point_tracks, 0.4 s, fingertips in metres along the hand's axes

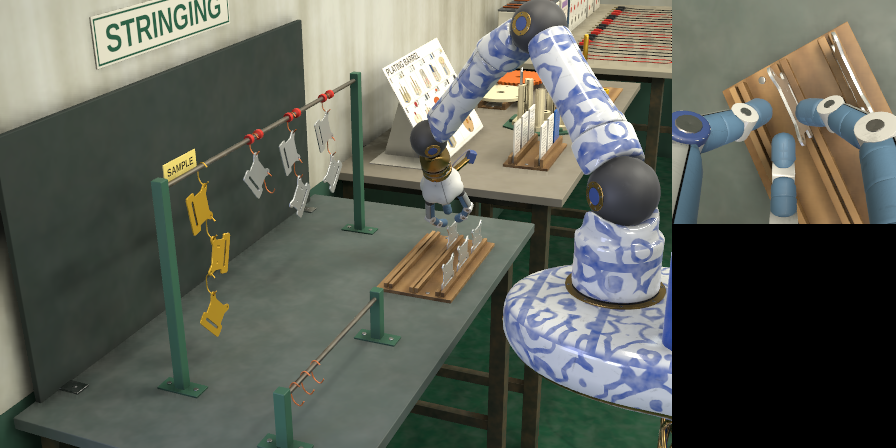R 246 -18 2038, 25 60 76, 17 75 -64, 20, tips 0 -18 147, 16 9 146, -16 9 146. Base. Camera 855, -4 -92 -38
0: (439.2, 179.8, 1.947)
1: (446.4, 208.0, 2.051)
2: (450.9, 221.7, 2.025)
3 thumb: (0.000, -0.018, 0.147)
4 index: (0.016, 0.009, 0.146)
5 middle: (-0.016, 0.009, 0.146)
base: (0.000, 0.000, 0.000)

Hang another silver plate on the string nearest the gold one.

0: (438.8, 185.2, 1.951)
1: (446.3, 213.0, 2.055)
2: (450.5, 226.8, 2.030)
3 thumb: (0.000, -0.018, 0.146)
4 index: (0.015, 0.009, 0.146)
5 middle: (-0.016, 0.008, 0.146)
